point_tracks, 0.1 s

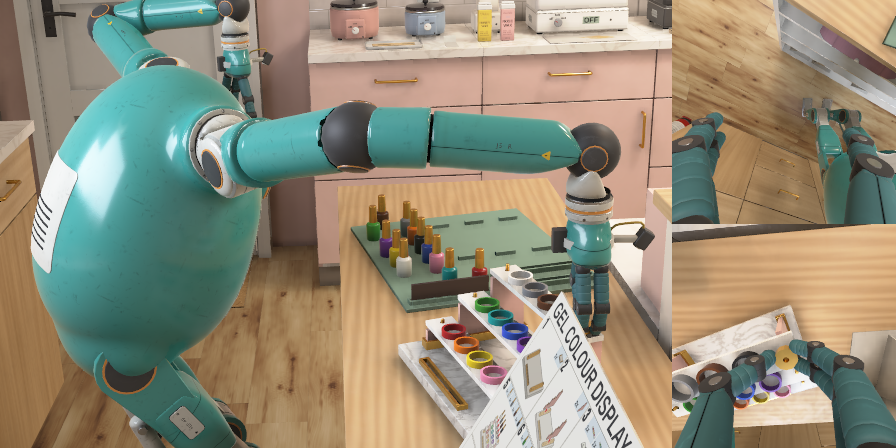R 331 129 1362, 5 94 34, -1 34 -94, 15, tips 0 -17 145, 12 14 146, -12 17 147. L -208 -236 2223, 4 94 34, 42 29 -86, 126, tips 0 75 145, 12 -74 147, -12 -74 147. Base. Camera 750, -4 -94 -34
0: (586.9, 235.5, 1.321)
1: (580.8, 314.1, 1.378)
2: (586.4, 325.4, 1.345)
3: (0.000, -0.017, 0.145)
4: (0.012, 0.014, 0.146)
5: (-0.012, 0.017, 0.147)
10: (235.6, 59.6, 2.182)
11: (251.2, 121.4, 2.160)
12: (228.7, 107.7, 2.286)
13: (0.000, 0.075, 0.145)
14: (0.012, -0.074, 0.147)
15: (-0.012, -0.074, 0.147)
base: (0.000, 0.000, 0.000)

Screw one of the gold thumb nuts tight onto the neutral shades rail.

0: (586.7, 236.4, 1.321)
1: (585.7, 317.7, 1.370)
2: (580.9, 323.7, 1.353)
3: (0.000, -0.008, 0.142)
4: (0.012, 0.008, 0.144)
5: (-0.012, 0.008, 0.144)
10: (235.4, 59.5, 2.182)
11: (251.0, 121.3, 2.160)
12: (228.4, 107.7, 2.285)
